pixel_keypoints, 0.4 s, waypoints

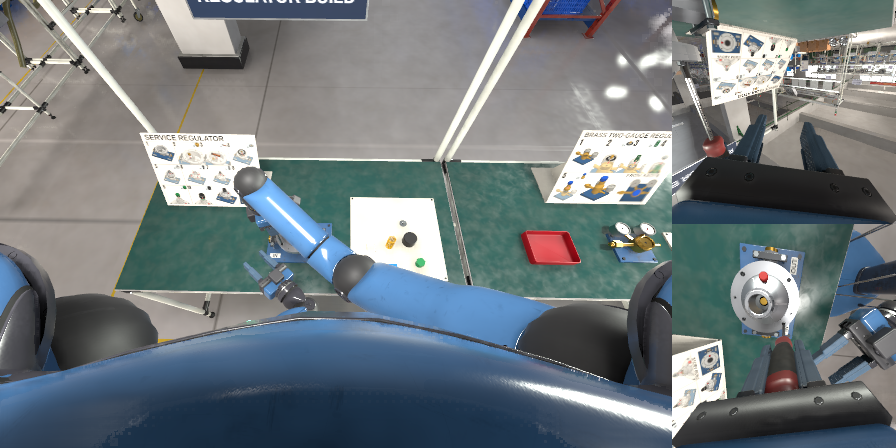R -193 8 789, 1 45 89, 28 85 -44, 30. L -251 115 801, -75 -60 27, -64 56 -53, 49. Base. Camera 942, 0 -45 -89

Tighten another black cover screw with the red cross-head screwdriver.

R427472504439499494435506512 L445592500 B500500500
